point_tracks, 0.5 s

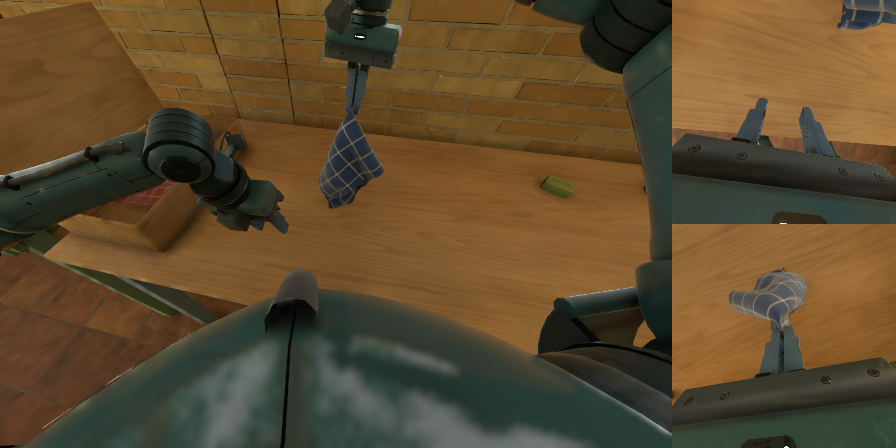R 34 -227 429, -9 65 76, -95 -28 14, 3. L -125 2 429, 20 41 89, 96 9 -26, 42. Base. Head -8 52. Camera 493, 0 -61 -79
0: (364.1, 21.5, 0.338)
1: (358.3, 106.0, 0.428)
2: (346.9, 103.5, 0.431)
10: (231.4, 190.4, 0.322)
11: (284.4, 225.8, 0.421)
12: (255.7, 222.8, 0.437)
base: (0.000, 0.000, 0.000)
head: (-0.140, 0.908)

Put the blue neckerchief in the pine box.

0: (365.1, 22.1, 0.336)
1: (358.0, 106.9, 0.426)
2: (347.3, 102.6, 0.433)
10: (254.1, 175.9, 0.298)
11: (305.4, 208.0, 0.404)
12: (272.9, 204.4, 0.419)
base: (0.000, 0.000, 0.001)
